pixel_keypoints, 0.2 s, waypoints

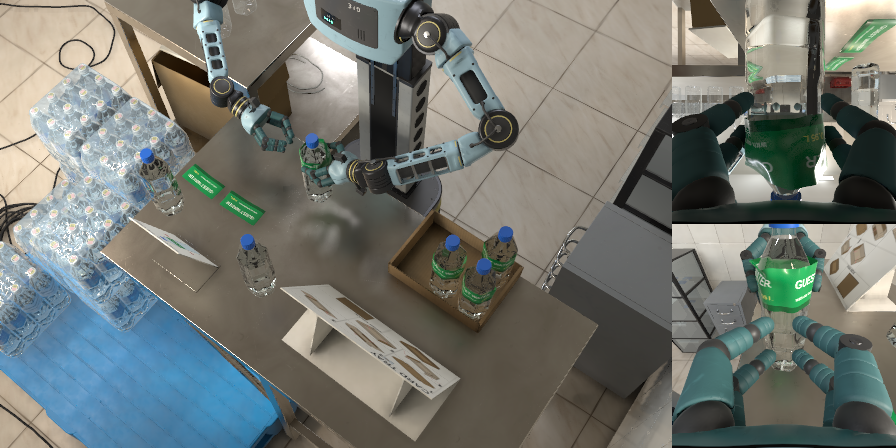R -136 -222 2019, 78 62 -8, -60 72 -35, 16, tips 18 -16 131, 19 15 131, -19 16 131, -19 -16 131. L -43 -163 1986, -66 -21 72, -61 71 -35, 57, tips 18 39 130, 19 -34 130, -19 -42 131, -19 47 131. Base. Camera 1840, -5 -47 -88

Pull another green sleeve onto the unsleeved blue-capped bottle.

R414335500454368501444384499t500500500i500500500m500501500r500499500 L513421507476422508490398505t500483498i500523496m500529495r500470497 B500500500
